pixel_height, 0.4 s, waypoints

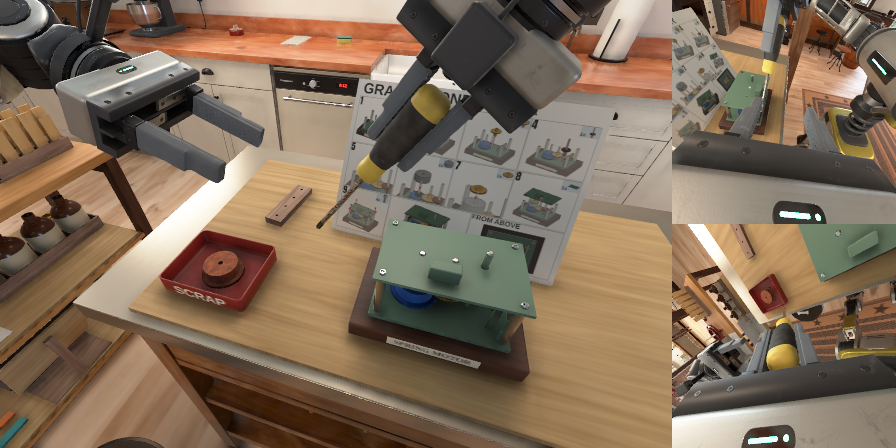R 55 128 259, -49 85 21, 68 52 -52, 29. L -97 139 267, 89 36 -29, -32 1 -95, 59. Base. Head 18 41. Camera 461, 0 66 75, 100 0 0

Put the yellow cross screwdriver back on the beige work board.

R396142332519473499490 L334152315500499500500 B500500500
